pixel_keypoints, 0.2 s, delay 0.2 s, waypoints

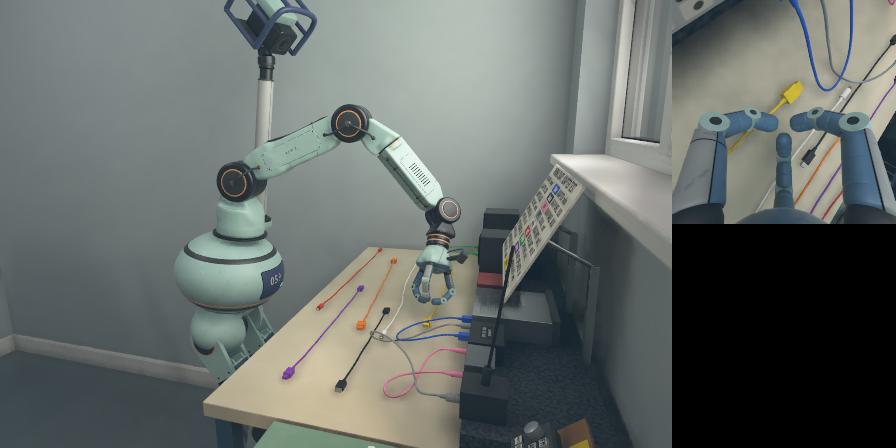R 234 201 1163, -23 92 -33, -97 -25 -4, 15, tips 0 -16 133, 14 8 132, -14 8 132. Base. Camera 487, -3 -98 -21

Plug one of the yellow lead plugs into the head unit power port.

R599573477599645477582638477i501501501m500500500 B500500500
